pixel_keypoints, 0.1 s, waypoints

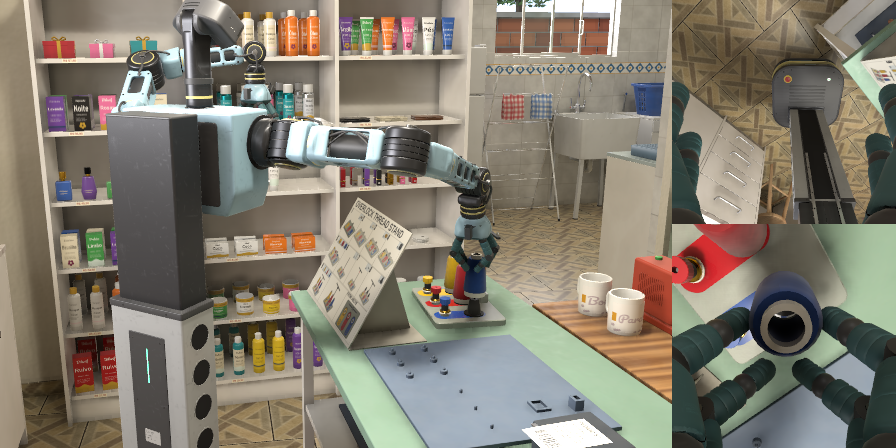R 337 98 1763, 9 90 42, 91 10 -41, 38, tips 19 -26 131, 19 28 131, -19 13 128, -19 -14 128. L -231 -273 2096, 0 97 24, 87 11 -48, 112, tips 19 66 131, 19 -66 131, -19 -66 131, -19 66 131. Base. Camera 672, -1 -97 -24

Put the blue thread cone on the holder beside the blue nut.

R635494501627559499644562502t500509498i500484497m500500500r500501500 L419297500439361500402357500 B501500500
